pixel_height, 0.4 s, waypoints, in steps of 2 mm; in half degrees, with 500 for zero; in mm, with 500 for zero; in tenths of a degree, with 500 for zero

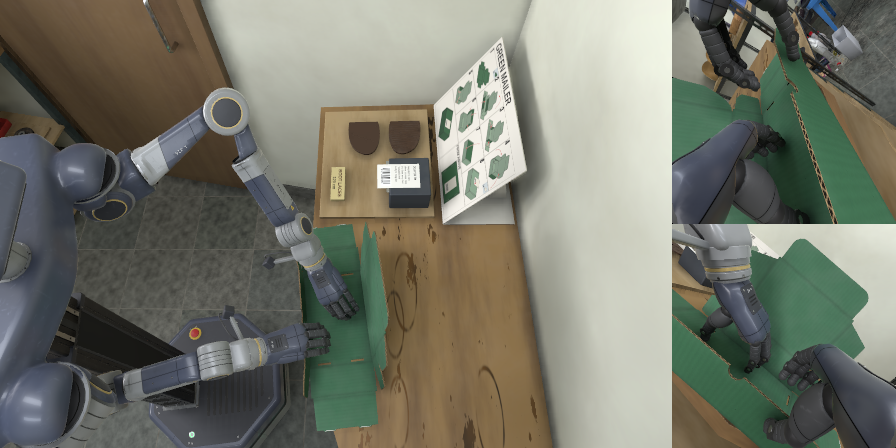R -144 1092 259, 42 90 13, 86 -44 27, 50, tips 15 14 125, 21 79 125, 4 79 125, -13 80 122, -28 82 109. L -83 1145 376, 34 94 6, -27 3 96, 86, tips 14 5 124, 20 -96 126, 4 -96 125, -12 -97 122, -28 -97 106. Base. Camera 2022, -7 89 46, 100 8 0

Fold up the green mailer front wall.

R312365455494506518513t500493499i500508500m500508500r500508500l501507499 L338298433500501501497t501497501i501501500m500501500r500500500l500500500 B500500500
